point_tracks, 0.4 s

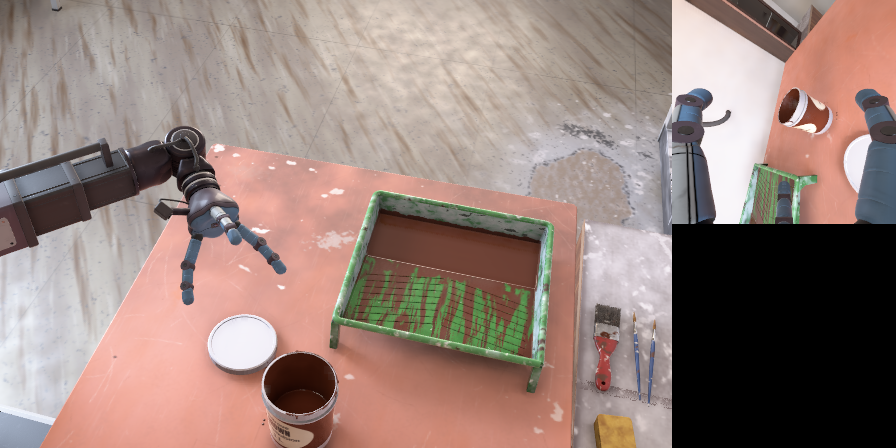R -157 72 1196, 41 79 -46, -11 55 83, 142, tips 0 -90 142, 78 45 142, -78 46 142. Camera 1831, 2 -71 -70
0: (208.9, 209.3, 1.252)
1: (234.6, 241.8, 1.129)
2: (234.2, 293.4, 1.263)
3: (0.000, -0.090, 0.142)
4: (0.078, 0.045, 0.142)
5: (-0.078, 0.046, 0.142)

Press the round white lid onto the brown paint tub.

0: (209.6, 212.6, 1.255)
1: (236.4, 250.1, 1.136)
2: (233.7, 295.9, 1.275)
4: (0.078, 0.046, 0.142)
